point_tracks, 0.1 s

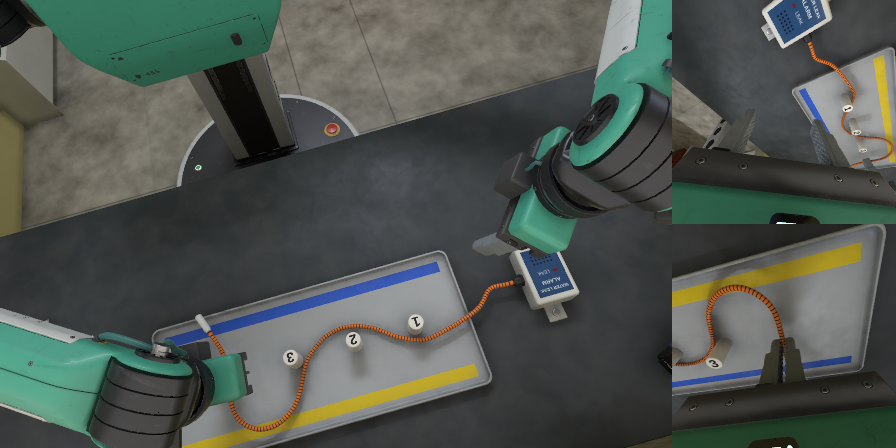R -144 199 612, 12 21 97, -97 24 7, 5. L 184 -9 533, -16 22 96, -43 86 -27, 69. Camera 661, -11 -39 -91
0: (185.8, 386.9, 0.496)
1: (234.2, 372.6, 0.611)
2: (216.2, 376.8, 0.613)
10: (563.1, 184.1, 0.418)
11: (483.0, 249.5, 0.522)
12: (509.6, 182.4, 0.545)

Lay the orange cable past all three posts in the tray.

0: (187.1, 388.3, 0.508)
1: (232.5, 376.3, 0.623)
2: (218.2, 379.6, 0.624)
10: (562.9, 183.9, 0.418)
11: (483.0, 249.4, 0.522)
12: (509.6, 182.4, 0.545)
